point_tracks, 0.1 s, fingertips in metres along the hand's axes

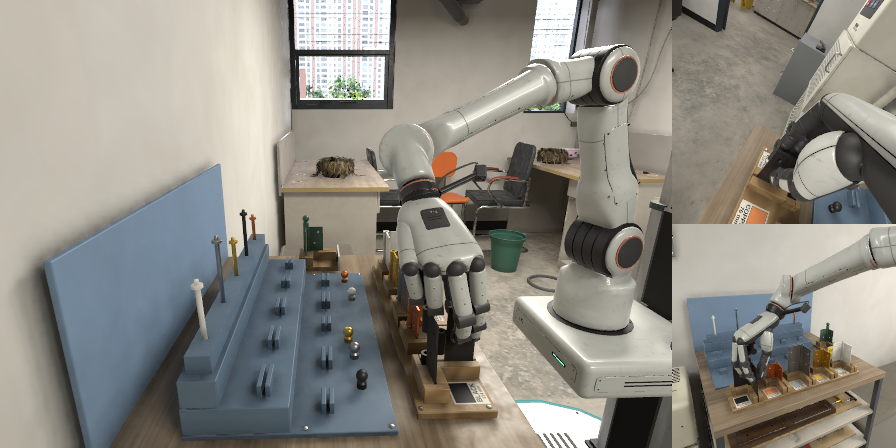R 186 151 586, 17 96 22, 2 21 -98, 2, tips 20 53 177, 34 77 178, 10 77 179, -14 60 79, -33 60 72. Base. Camera 359, 0 -96 -29
0: (452.8, 248.0, 0.560)
1: (458.6, 321.7, 0.597)
2: (463.7, 328.7, 0.575)
3 thumb: (0.020, 0.053, 0.177)
4 index: (0.034, 0.077, 0.178)
5 middle: (0.010, 0.077, 0.179)
6 ring: (-0.014, 0.060, 0.079)
7 little: (-0.033, 0.060, 0.072)
base: (0.000, 0.000, 0.000)

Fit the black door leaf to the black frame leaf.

0: (457.5, 246.1, 0.559)
1: (458.4, 319.7, 0.599)
2: (464.8, 328.4, 0.572)
3 thumb: (0.020, 0.049, 0.177)
4 index: (0.034, 0.082, 0.178)
5 middle: (0.010, 0.082, 0.178)
6 ring: (-0.014, 0.060, 0.081)
7 little: (-0.032, 0.060, 0.073)
